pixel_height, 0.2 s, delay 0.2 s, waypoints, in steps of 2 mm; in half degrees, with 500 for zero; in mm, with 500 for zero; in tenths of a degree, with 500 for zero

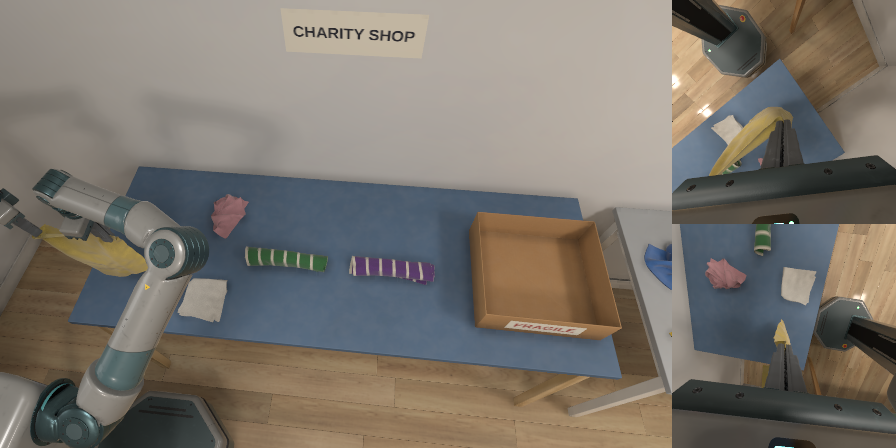R -656 995 588, -6 99 10, -10 9 -99, 2. L -874 996 610, 2 100 9, -82 -3 57, 2. Base. Camera 2245, -1 85 53, 100 2 0

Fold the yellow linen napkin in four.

R118221615508501495498 L048216614504488498501 B500500500
